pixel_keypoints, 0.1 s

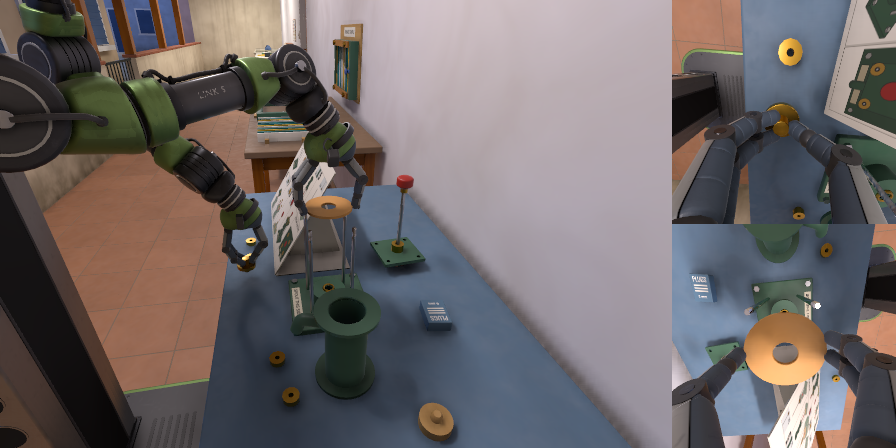R -12 -40 659, -1 87 49, -98 8 -16, 85, tips 0 -51 145, 12 51 147, -12 52 146. L -213 81 826, -1 87 49, 98 -8 16, 7, tips 0 12 146, 12 -13 146, -12 -11 146. Base. Camera 1259, 1 -87 -49

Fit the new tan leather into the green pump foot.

R492415534514498529469503533t500505500i500498500m500495500 L405482499414548499406548500t500488495i500512495m500510496 B500500500
